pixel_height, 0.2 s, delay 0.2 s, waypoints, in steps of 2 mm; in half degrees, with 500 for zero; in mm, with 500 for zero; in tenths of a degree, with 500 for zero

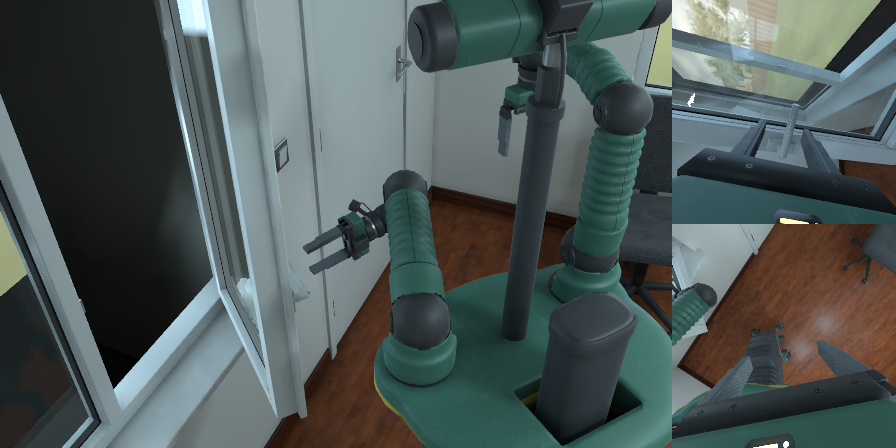R 381 869 1380, 0 100 0, 89 0 45, 110. L -117 1123 1302, -86 14 -50, 13 99 6, 60. Base. Camera 2314, -3 62 79, 100 5 0

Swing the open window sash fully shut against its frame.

R524141723500500500500 L310262588500501501500 B500500500
